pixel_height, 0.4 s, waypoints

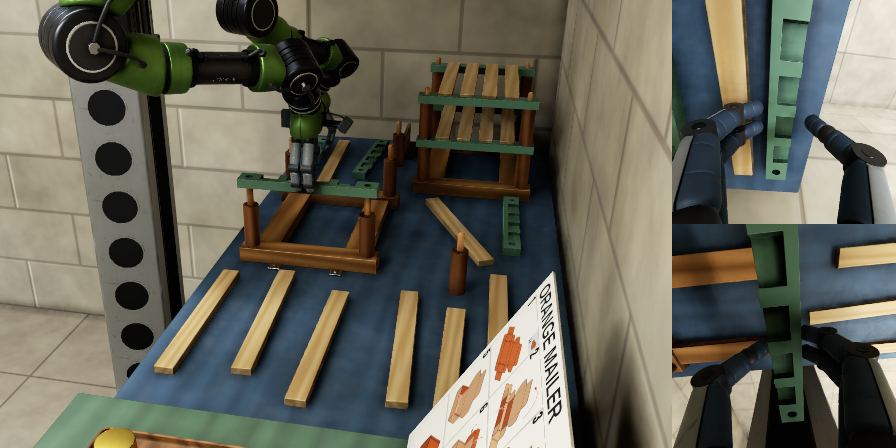R -53 516 1287, 0 100 -3, -21 -2 -98, 28, tips 0 -22 145, 12 23 146, -12 23 146. L -59 642 1869, 0 100 0, -98 0 19, 44, tips 0 31 145, 12 -30 146, -12 -30 146. Base. Camera 688, 0 43 91, 100 0 0

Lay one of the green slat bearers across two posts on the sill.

R307194144500500500485t500519494i500483494m500483494 L313151020500500500501t500500500i500500500m500500500 B500500500
